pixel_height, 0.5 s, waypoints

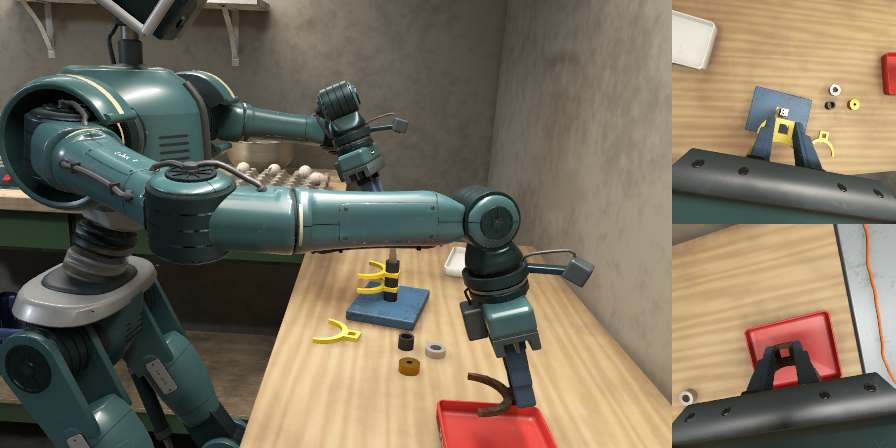R 226 353 611, 31 95 -2, -7 0 -100, 25. L 93 261 1028, 41 90 -13, -29 0 -96, 25. Base. Camera 441, 1 27 96, 100 -4 0

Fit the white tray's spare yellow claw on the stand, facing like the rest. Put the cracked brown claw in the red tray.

R525404072500499500475 L380213179500500500476 B500500500
